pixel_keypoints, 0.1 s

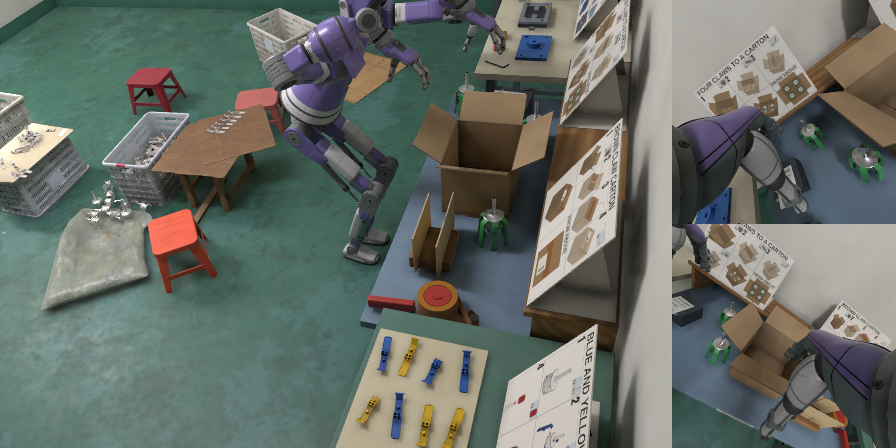R 218 -435 1818, 14 73 67, 91 16 -37, 96, tips 15 -12 123, 21 106 124, 4 106 125, -13 107 122. L 490 -584 2001, 15 73 67, -91 -16 37, 96, tips 15 12 123, 21 -106 124, 4 -106 125, -13 -107 122. Base. Camera 1326, -14 -73 -67

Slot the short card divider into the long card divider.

R568231500 L645187500 B502470502
